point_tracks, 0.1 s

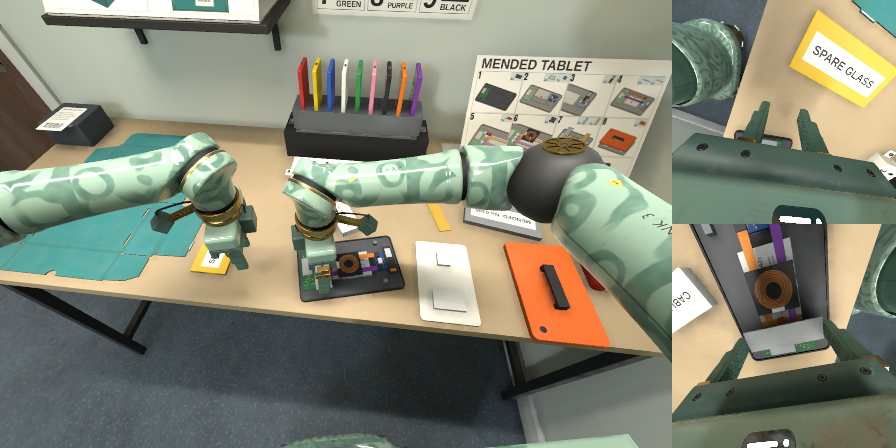R -31 77 580, 0 61 79, 15 78 -61, 103. L -177 55 549, 1 61 79, -14 -78 61, 40. Base. Head -4 52. Camera 535, 0 -62 -78
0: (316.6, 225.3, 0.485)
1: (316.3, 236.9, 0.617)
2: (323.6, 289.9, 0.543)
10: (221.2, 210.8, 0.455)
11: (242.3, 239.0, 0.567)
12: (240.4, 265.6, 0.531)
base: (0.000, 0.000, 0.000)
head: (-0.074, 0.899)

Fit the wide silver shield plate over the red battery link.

0: (316.6, 228.1, 0.490)
1: (316.6, 240.9, 0.619)
2: (323.2, 289.4, 0.551)
10: (221.2, 210.8, 0.454)
11: (242.2, 239.0, 0.567)
12: (240.3, 265.6, 0.531)
head: (-0.073, 0.900)
